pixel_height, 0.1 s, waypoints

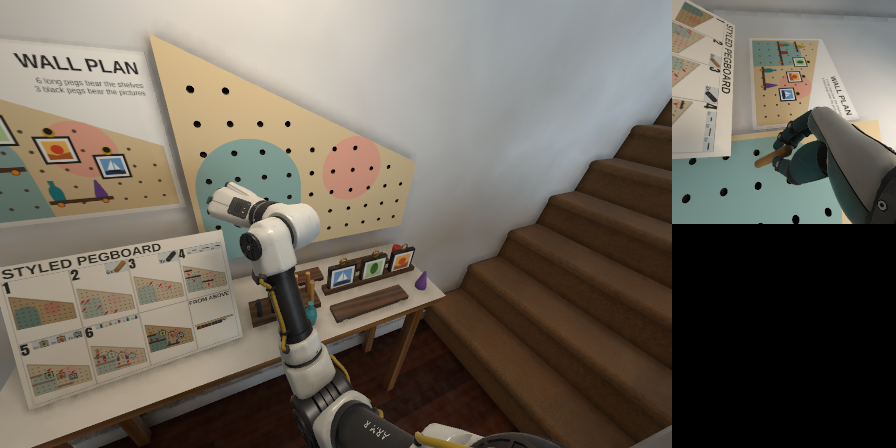R -225 292 496, -39 47 80, -88 -46 -16, 5, tips 15 37 124, 24 58 125, 6 57 125, -10 43 56, -22 42 51. Base. Head -40 26. Camera 648, 4 52 85, 100 -8 0

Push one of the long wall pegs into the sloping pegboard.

R220198387515499507495t502517493i498491496m500491496r500500500l500500500 B500500500 E502500
